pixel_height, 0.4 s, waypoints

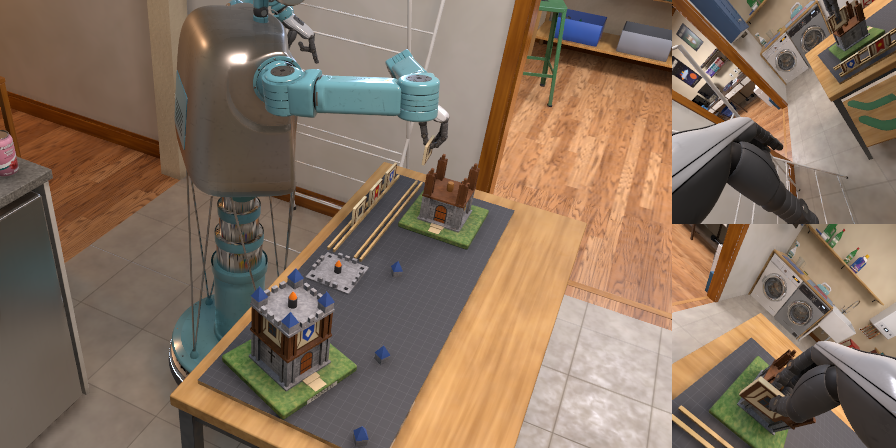R 320 848 1633, 0 100 1, 90 0 -45, 3, tips 14 37 124, 24 55 125, 6 56 125. L -53 825 2112, 0 100 0, -100 0 7, 64, tips 15 8 124, 15 -100 126, 6 -43 74. Base. Camera 1059, 4 57 82, 100 -7 0

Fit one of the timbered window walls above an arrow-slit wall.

R441139251499501500497t502512496i498494498m500496499 L300057234500500500499t500499500i500498500m500500500
